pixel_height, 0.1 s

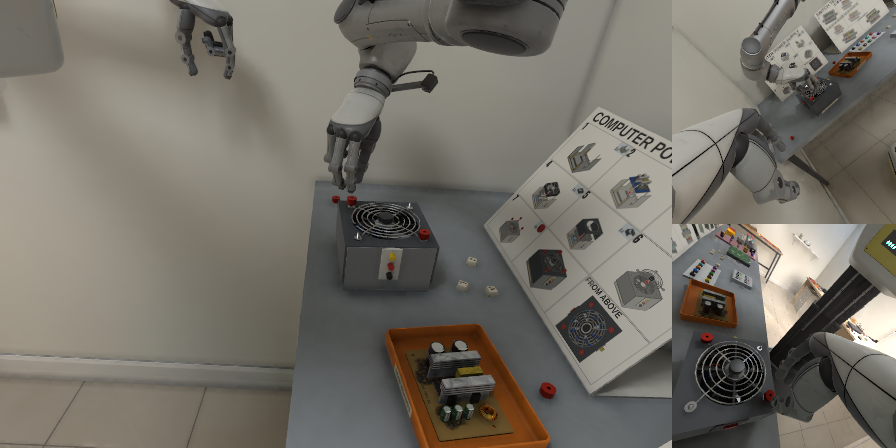R 49 297 666, -3 100 -4, -51 -5 -86, 25, tips 15 30 134, 26 71 136, 7 71 135, -11 43 71. L -226 166 832, 0 100 0, -100 0 9, 31, tips 13 -18 134, 16 -84 136, 7 -47 80, -11 -43 71. Base. Camera 438, 3 50 86, 100 -7 0

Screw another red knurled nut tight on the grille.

R352178141500496500501t500500500i500500500m500500500r500500499 L209069272500500500499t500500500i500500500m500500500r500500500 B500500500
